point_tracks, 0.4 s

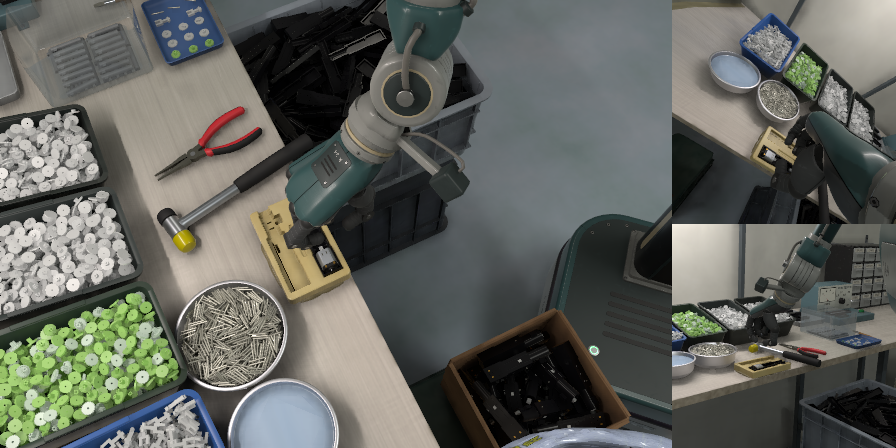R -3 12 726, 6 46 88, -89 43 -16, 13, tips 17 27 106, 17 67 108, 6 43 74, -10 41 64, -22 40 58. Camera 737, -5 -44 -90
0: (324.3, 178.8, 0.620)
1: (345.0, 226.9, 0.729)
2: (319.9, 239.0, 0.724)
3: (0.017, 0.027, 0.106)
4: (0.017, 0.067, 0.108)
5: (0.006, 0.043, 0.074)
6: (-0.010, 0.041, 0.064)
7: (-0.022, 0.040, 0.058)

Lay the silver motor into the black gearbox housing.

0: (349.1, 144.2, 0.589)
1: (367.2, 199.7, 0.698)
2: (341.1, 212.3, 0.693)
5: (0.006, 0.044, 0.073)
6: (-0.010, 0.040, 0.065)
7: (-0.021, 0.040, 0.060)
